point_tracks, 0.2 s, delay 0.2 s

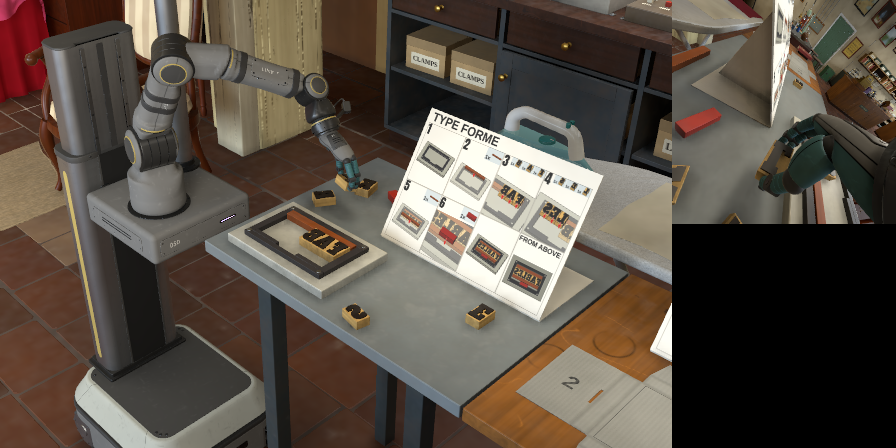R 26 -100 1936, 12 82 57, 45 46 -76, 45, tips 13 8 105, 18 66 105, 3 67 105. Base. Camera 1044, 0 -84 -53
0: (340.7, 132.3, 1.868)
1: (340.1, 172.8, 1.961)
2: (353.5, 185.0, 1.911)
3: (0.013, 0.008, 0.105)
4: (0.018, 0.066, 0.105)
5: (0.003, 0.067, 0.105)
base: (0.000, 0.000, 0.000)

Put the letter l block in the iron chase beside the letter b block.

0: (315.2, 140.7, 1.837)
1: (326.7, 186.2, 1.912)
2: (325.5, 195.7, 1.867)
3: (0.014, 0.023, 0.103)
4: (0.018, 0.056, 0.104)
5: (0.003, 0.062, 0.104)
